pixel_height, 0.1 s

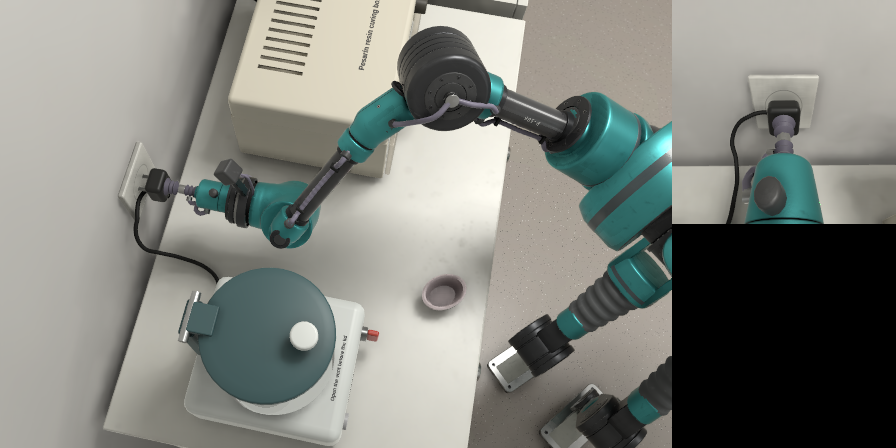R -237 903 406, -98 -1 21, 21 -23 95, 40. Camera 1037, 0 93 36, 100 0 0

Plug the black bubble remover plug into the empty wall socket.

R160184133500500500500
